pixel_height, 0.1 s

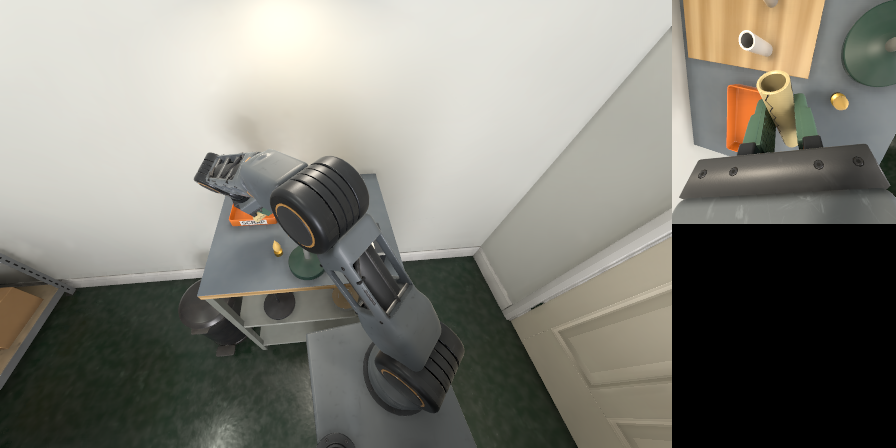R -195 505 471, 36 88 31, 40 16 -90, 24. Base. Camera 652, 0 78 62, 100 0 0

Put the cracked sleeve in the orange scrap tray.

R264204132492507515494 B500500500
